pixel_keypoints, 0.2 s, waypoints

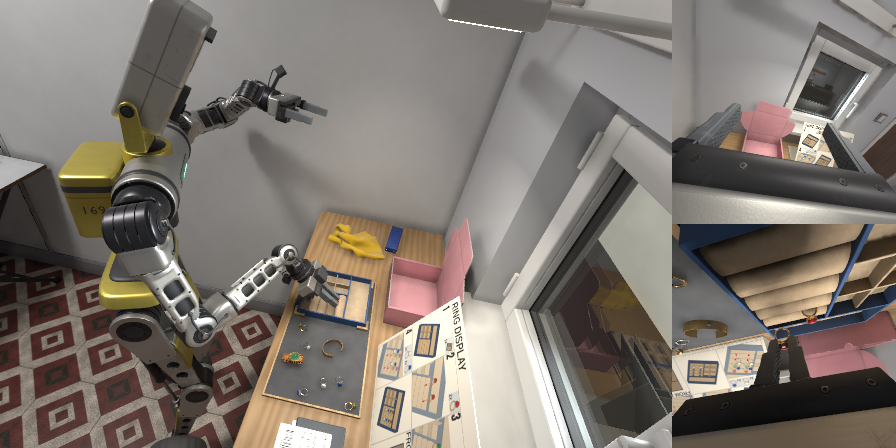R -5 227 1085, 66 67 33, 18 -57 80, 12. L -56 -301 1012, 92 35 -16, -31 42 -85, 110. Base. Camera 903, 12 -79 -60

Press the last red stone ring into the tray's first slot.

R470576502496617506497610497 L441318500 B500500500
